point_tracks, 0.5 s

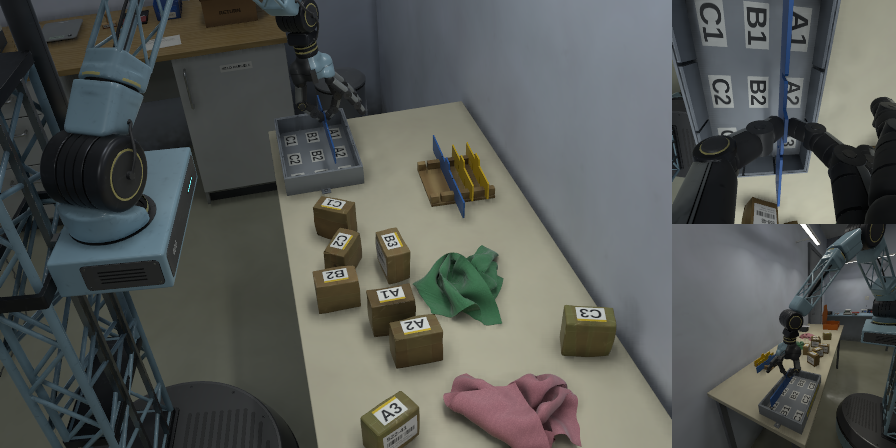R -33 -296 1828, 22 77 60, 96 -27 -1, 0, tips 0 -10 175, 30 100 175, 0 10 177, -30 100 175. Camera 1019, -9 -78 -61
0: (311.8, 72.3, 1.756)
1: (319.0, 113.7, 1.828)
2: (326.2, 111.6, 1.828)
3: (0.000, -0.010, 0.175)
4: (0.030, 0.100, 0.175)
5: (0.000, 0.010, 0.177)
6: (-0.030, 0.100, 0.175)

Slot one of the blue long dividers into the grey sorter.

0: (312.4, 75.0, 1.761)
1: (319.0, 116.2, 1.833)
2: (326.3, 114.2, 1.833)
3: (0.000, 0.013, 0.161)
4: (0.030, 0.099, 0.175)
5: (0.000, -0.027, 0.154)
6: (-0.030, 0.099, 0.175)
